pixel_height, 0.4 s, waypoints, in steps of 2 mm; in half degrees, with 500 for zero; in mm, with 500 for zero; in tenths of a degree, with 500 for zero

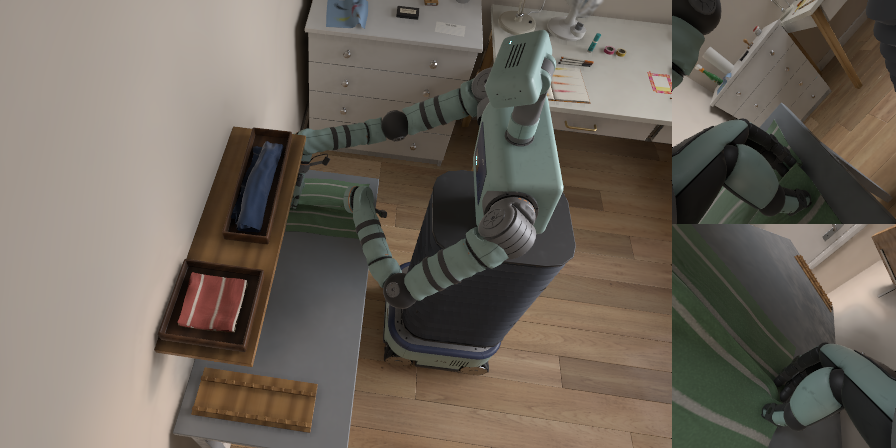R -84 1298 946, -13 99 1, -23 -1 -97, 17, tips 13 23 105, 17 58 106, 4 49 106. L 133 1298 930, 0 100 2, -16 2 -99, 24, tips 12 -13 104, 18 -50 105, 4 -49 105. Base. Camera 2111, 3 83 55, 100 -4 0

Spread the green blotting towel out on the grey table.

R294201405501500499483t500508500i500495499m500491500 L362207405501500499491t501498500i500507500m500508500 B500500500
